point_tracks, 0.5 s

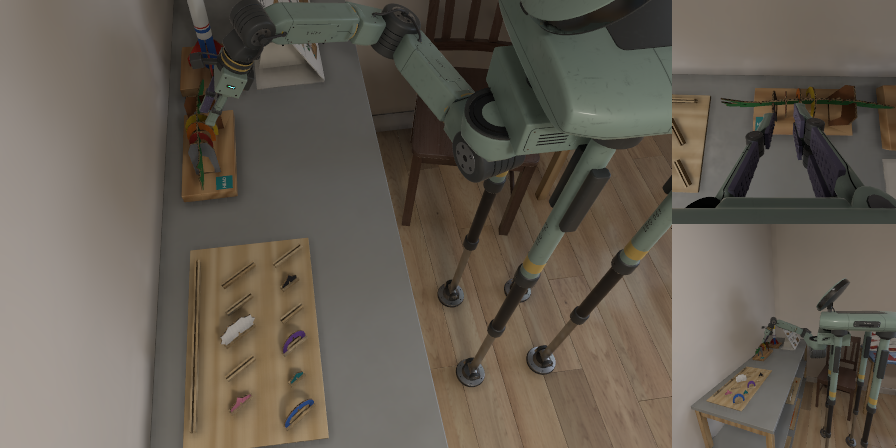R -274 -245 1196, -47 54 70, -14 -83 55, 24. Base. Camera 1065, -2 -55 -84
0: (229.2, 72.0, 1.113)
1: (210.9, 119.1, 1.184)
2: (210.6, 104.8, 1.208)
base: (0.000, 0.000, 0.000)

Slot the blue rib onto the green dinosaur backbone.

0: (244.3, 113.8, 1.054)
1: (224.7, 161.3, 1.125)
2: (223.6, 145.5, 1.149)
